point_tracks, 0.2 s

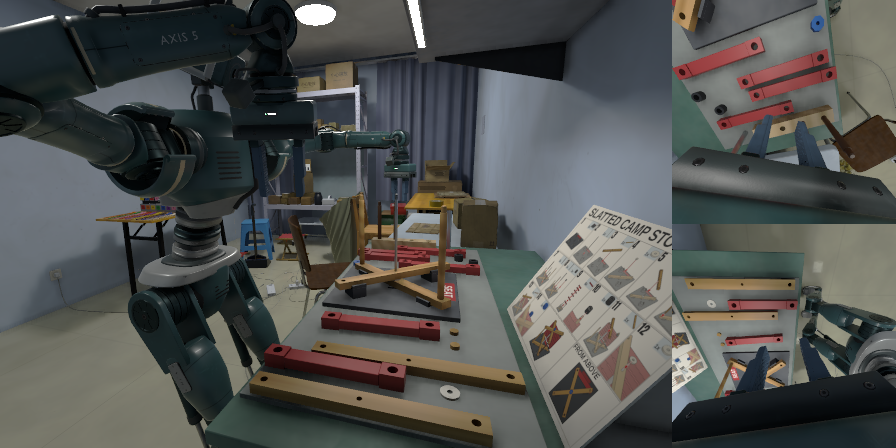R -81 -55 486, 3 92 38, -100 0 7, 43. L 233 -96 1183, 3 98 19, -67 -12 73, 32. Base. Camera 375, -3 -98 -19
0: (273.1, 101.3, 0.440)
1: (301.9, 186.5, 0.484)
2: (260.4, 186.8, 0.488)
10: (398.9, 163.3, 1.161)
11: (392.9, 196.2, 1.203)
12: (404.6, 197.1, 1.164)
base: (0.000, 0.000, 0.000)

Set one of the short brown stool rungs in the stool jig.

0: (273.2, 101.4, 0.440)
1: (302.0, 186.6, 0.483)
2: (260.5, 186.9, 0.488)
10: (396.9, 163.4, 1.214)
11: (391.3, 194.9, 1.256)
12: (402.4, 195.7, 1.218)
